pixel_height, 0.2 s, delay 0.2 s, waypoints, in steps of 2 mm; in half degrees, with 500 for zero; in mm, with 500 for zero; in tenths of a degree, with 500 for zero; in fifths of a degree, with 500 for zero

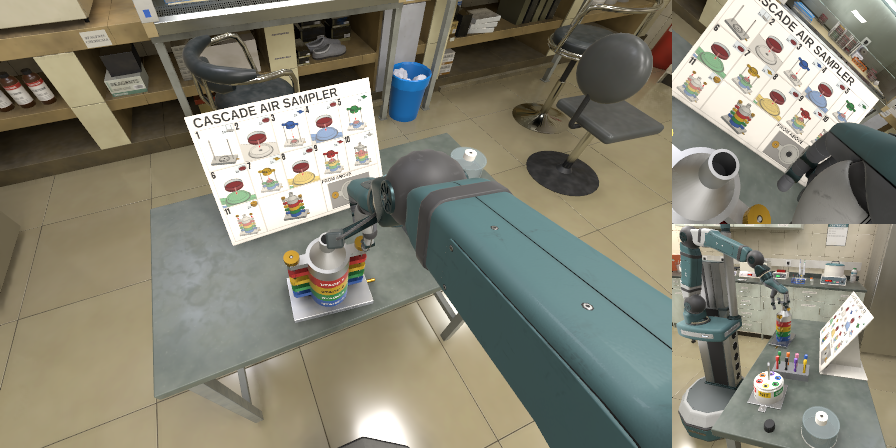R 43 413 309, 0 100 0, -22 0 97, 25, tips 15 19 125, 15 75 125, 7 44 74. Base. Head 70 52. Camera 1422, 0 79 62, 100 0 0

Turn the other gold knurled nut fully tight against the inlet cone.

R343223517500501500499t499501499i500500500m500500500 B500500500
